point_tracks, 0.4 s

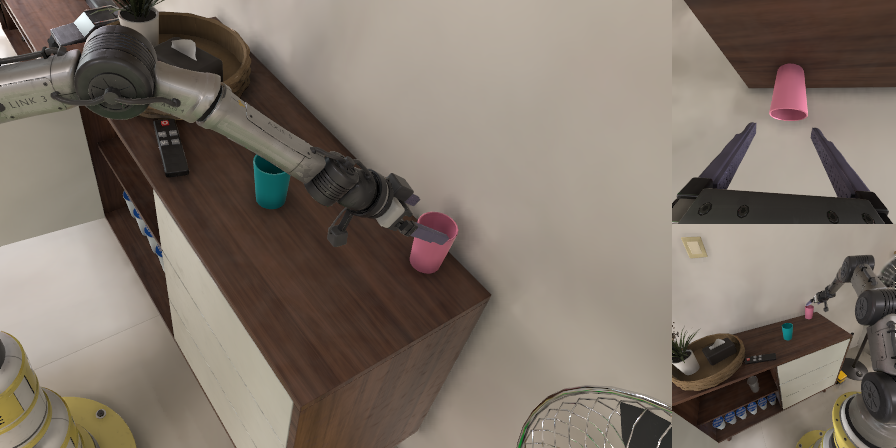R 147 -9 945, 64 21 74, -42 -70 57, 80. Camera 1089, 13 -68 -72
0: (382.1, 199.7, 0.857)
1: (440.9, 239.4, 0.917)
2: (409.7, 196.8, 0.974)

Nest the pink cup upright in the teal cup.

0: (379.0, 205.1, 0.864)
1: (436.2, 242.4, 0.928)
2: (402.4, 201.5, 0.984)
